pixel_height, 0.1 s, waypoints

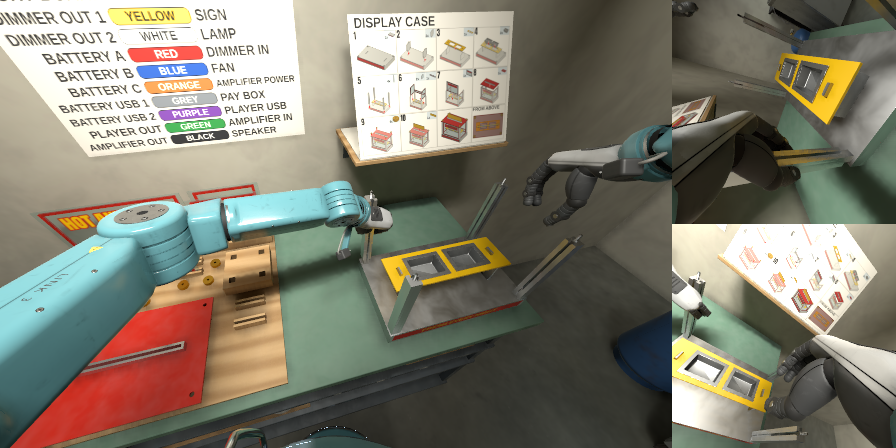R 361 277 319, 0 100 0, 0 0 100, 36, tips 15 21 124, 21 72 125, 4 72 126. L 86 459 442, -12 87 49, -97 0 -23, 19, tips 15 -30 125, 22 -64 126, 4 -64 125. Base. Head 0 45. Camera 648, 0 70 71, 100 0 0

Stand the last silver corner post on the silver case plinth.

R541208370500500499500t500500500i500499500m500499500 L368235169500500500486t500479493i499511496m500507497 B500500500 E501500
